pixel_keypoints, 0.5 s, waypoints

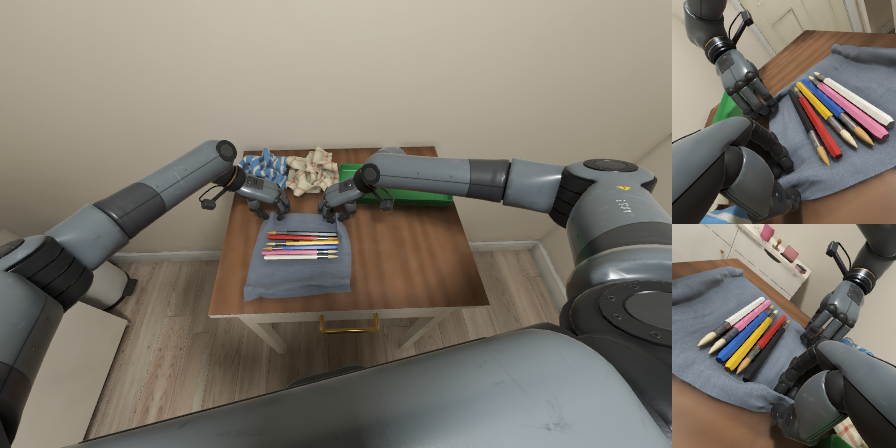R 5 -17 760, -4 55 83, -100 -3 -3, 10, tips 18 38 120, 25 62 123, 6 67 123, -14 65 121. L -180 -25 762, 4 55 83, -100 8 -1, 22, tips 17 -28 124, 25 -66 124, 6 -67 125, -14 -65 121. Base. Head -13 56. Camera 1438, 0 -55 -83

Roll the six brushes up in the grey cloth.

R500448506501491505495490505t500507499i500494500m500494499r500494500 L427444505434486504443485504t500492500i499508500m500510500r500509500 B500500500
